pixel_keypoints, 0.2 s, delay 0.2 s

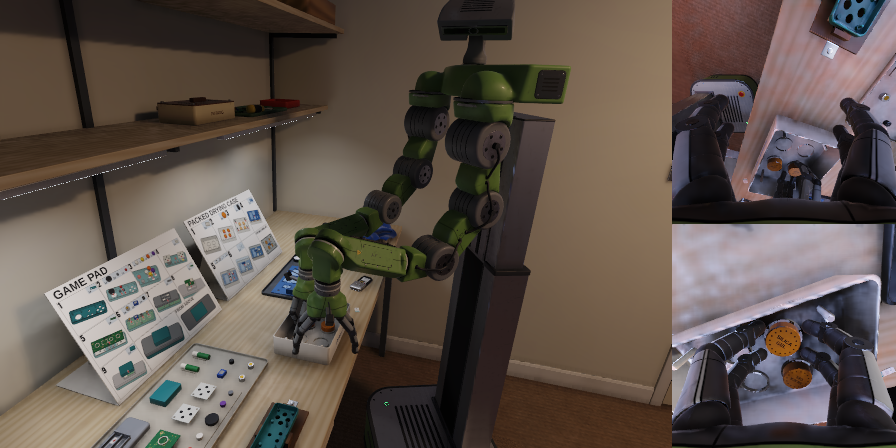R -85 291 1218, -3 93 36, 55 -28 78, 40, tips 19 -28 147, 18 28 146, -18 28 146, -18 -29 146. L -26 291 967, -4 93 36, -100 -1 -8, 125, tips 18 71 147, 18 -70 147, -18 -70 147, -18 71 147. Base. Camera 730, 3 -93 -35

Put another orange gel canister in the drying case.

R472557492464617489478602495t500500500i500501500m500500500r500500500 L490614500458678500519676500i500500500m500500500r500499500 B500500500
